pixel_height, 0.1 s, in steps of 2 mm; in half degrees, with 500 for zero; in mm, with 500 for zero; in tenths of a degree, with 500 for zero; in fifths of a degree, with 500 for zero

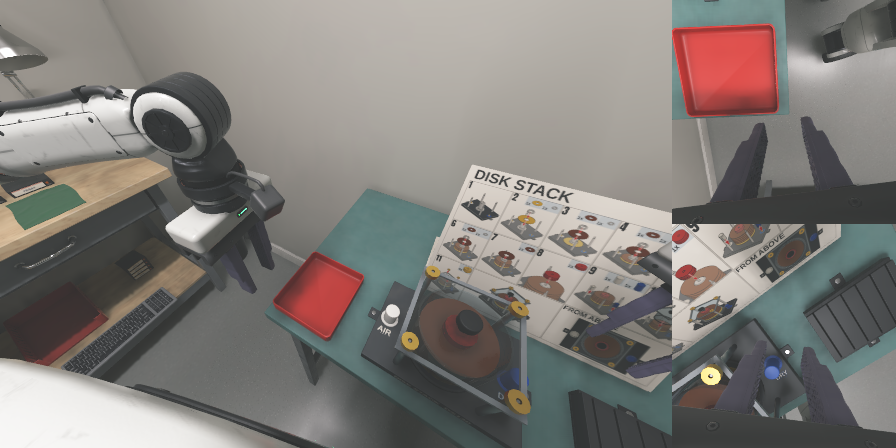R 387 334 97, 0 100 0, 27 0 -96, 40. L -135 334 214, 1 100 -1, -42 0 -91, 39. Base. Head 15 45. Camera 1365, 0 71 71, 100 0 0

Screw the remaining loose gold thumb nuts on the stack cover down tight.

R620347516500500500500 L229262515500500501500 B500500500
